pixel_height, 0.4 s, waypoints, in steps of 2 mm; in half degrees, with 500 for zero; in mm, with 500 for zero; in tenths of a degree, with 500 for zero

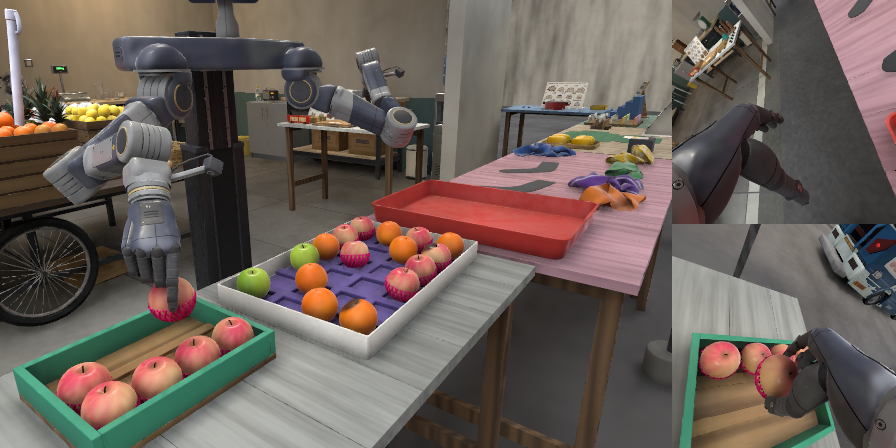R -253 319 650, 1 100 0, 33 0 -95, 41, tips 15 8 124, 16 84 126, 6 45 63, -10 42 56, -22 42 51. L 154 188 1732, 0 100 -1, -32 -1 -95, 96, tips 15 12 123, 21 -106 124, 4 -106 125, -13 -107 122, -28 -104 102. Base. Camera 1257, 0 31 95, 100 1 0

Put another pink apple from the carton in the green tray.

R127336444500522500484t501519498i501480498m500499500r500500500l501499501 L379121534 B501500499
